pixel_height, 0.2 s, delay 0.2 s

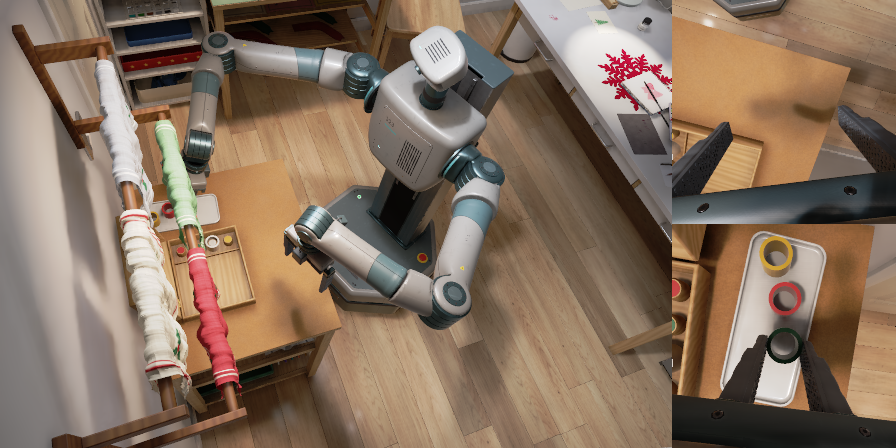R -293 1384 793, -24 97 -9, -33 0 94, 40. L 77 1237 510, 0 100 0, 68 0 -73, 128. Base. Camera 1448, 11 88 46, 99 -13 0

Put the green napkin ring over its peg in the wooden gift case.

R187200102500500500495 L305268212500500500500
